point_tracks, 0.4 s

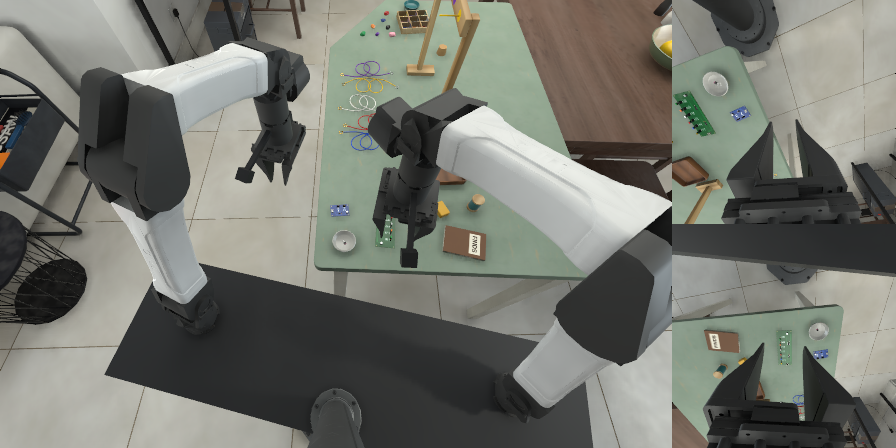R 114 23 567, 2 43 90, -97 -21 12, 52. L -127 -98 666, -1 45 89, -97 -23 10, 31. Camera 726, 0 -45 -89
0: (409.3, 204.1, 0.458)
1: (415.5, 239.3, 0.563)
2: (377.0, 231.1, 0.571)
10: (266.9, 140.0, 0.559)
11: (266.3, 175.7, 0.669)
12: (288.2, 180.6, 0.663)

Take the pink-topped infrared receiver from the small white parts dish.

0: (415.7, 204.1, 0.472)
1: (413.4, 246.1, 0.571)
2: (378.3, 229.9, 0.582)
10: (287.9, 155.8, 0.563)
11: (285.5, 188.5, 0.672)
12: (303.3, 191.0, 0.670)
